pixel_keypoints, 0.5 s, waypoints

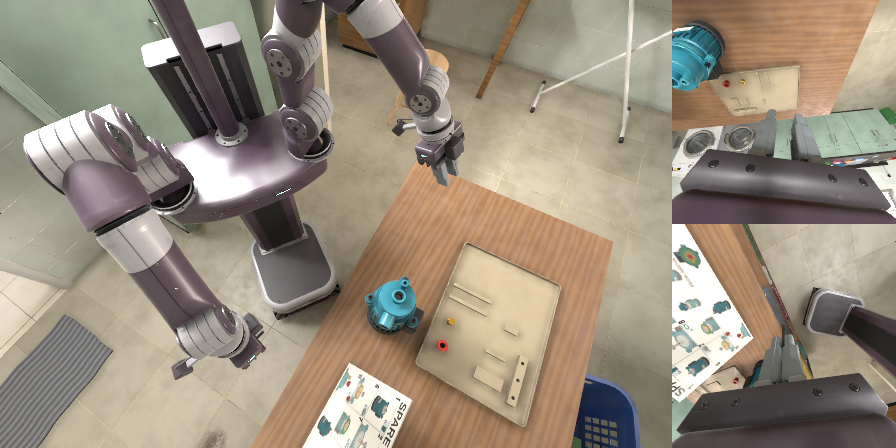R -176 250 632, 4 45 89, -72 -61 34, 5. L 257 -113 699, 43 56 71, 68 -72 16, 24. Base. Camera 1004, -3 -45 -89

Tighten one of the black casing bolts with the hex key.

R397667500419681502413672498 L600367500615416501604436500 B556526669
